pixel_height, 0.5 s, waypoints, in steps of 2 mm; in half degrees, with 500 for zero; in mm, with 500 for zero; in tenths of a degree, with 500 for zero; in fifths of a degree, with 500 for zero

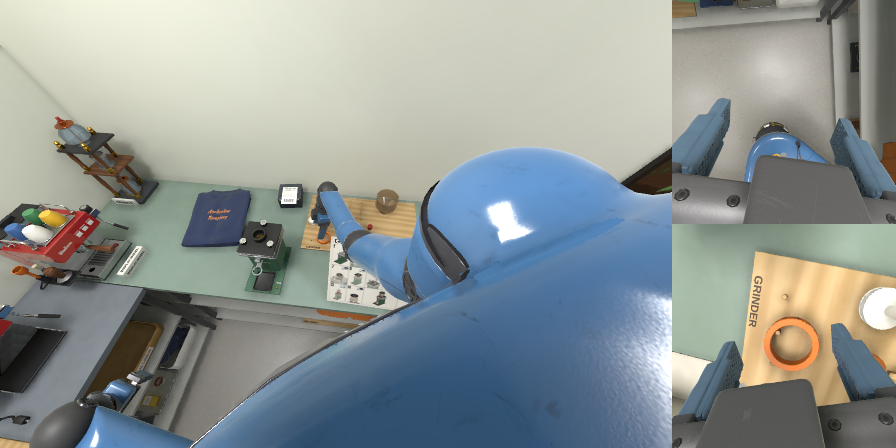R -79 847 565, -21 97 -13, -25 8 96, 83. L -518 709 -38, -32 94 12, 37 1 93, 94. Base. Head -38 55. Camera 1741, 0 82 57, 100 0 0

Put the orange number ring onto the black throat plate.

R322230433501487514500 L128398516 B500500500
